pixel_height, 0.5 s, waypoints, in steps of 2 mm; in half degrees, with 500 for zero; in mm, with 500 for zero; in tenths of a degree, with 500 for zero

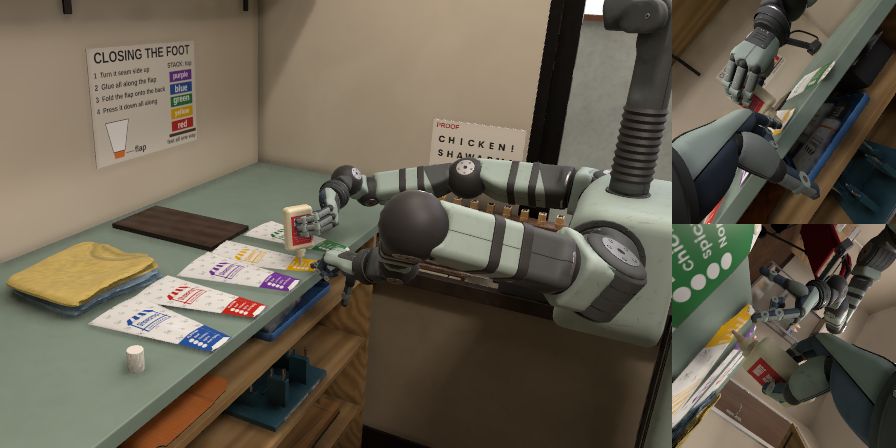R -55 451 1171, -84 25 -49, 50 -2 -87, 23, tips 12 18 105, 17 54 106, 4 53 105, -11 53 103. L 11 544 1118, -37 86 34, 63 50 -59, 61, tips 12 10 103, 13 -89 104, 5 -37 63, -9 -34 55. Base. Camera 1331, 2 35 94, 100 -4 0

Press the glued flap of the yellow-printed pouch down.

R297228440500500500485t501516496i500492498m500495498r499498499 L328282394500500500499t500499500i500501500m500500500r500500500
